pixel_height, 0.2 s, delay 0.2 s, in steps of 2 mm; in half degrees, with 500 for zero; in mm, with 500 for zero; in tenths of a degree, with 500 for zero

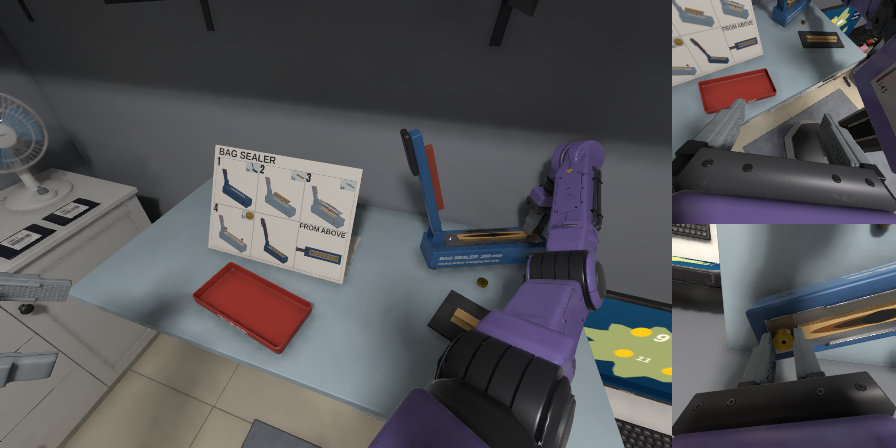R 540 514 578, 0 100 0, -100 0 0, 26. L -315 285 165, 69 62 37, 50 -3 -87, 94. Base. Camera 1452, 0 65 76, 100 0 0

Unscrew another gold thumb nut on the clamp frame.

R534228469499386500490 L047323584
